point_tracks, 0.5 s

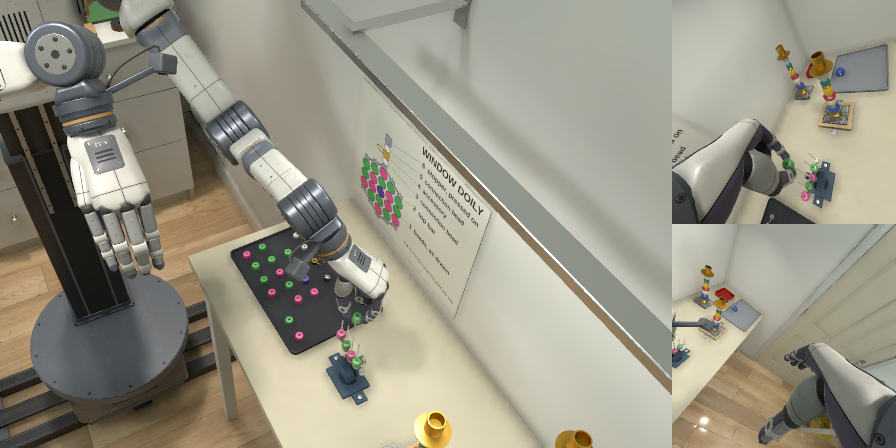R -249 7 786, -6 67 74, 47 67 -57, 96, tips 15 -12 123, 21 106 124, 4 106 125, -13 107 122, -28 104 102. L 37 153 1048, -8 73 68, -96 -24 15, 5, tips 15 -32 124, 16 -60 125, 7 -45 63, -10 -42 56, -22 -42 51. Camera 1095, 6 -67 -74
0: (118.7, 157.5, 0.697)
1: (125.0, 198.8, 0.819)
2: (151.8, 261.1, 0.753)
3: (0.015, -0.012, 0.123)
4: (0.021, 0.106, 0.124)
5: (0.004, 0.106, 0.125)
6: (-0.013, 0.107, 0.122)
7: (-0.028, 0.104, 0.102)
10: (365.0, 265.6, 0.966)
11: (349.6, 312.3, 1.049)
12: (364.0, 316.3, 1.046)
13: (0.015, -0.032, 0.124)
14: (0.016, -0.060, 0.125)
15: (0.007, -0.045, 0.063)
16: (-0.010, -0.042, 0.056)
17: (-0.022, -0.042, 0.051)

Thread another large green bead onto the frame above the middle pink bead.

0: (118.6, 157.4, 0.697)
1: (124.9, 198.7, 0.819)
2: (151.7, 261.0, 0.753)
10: (360.9, 291.6, 1.017)
11: (348.0, 334.6, 1.100)
12: (358.9, 337.7, 1.097)
13: (0.016, -0.043, 0.121)
14: (0.017, -0.050, 0.122)
15: (0.007, -0.045, 0.062)
16: (-0.010, -0.042, 0.057)
17: (-0.021, -0.041, 0.052)
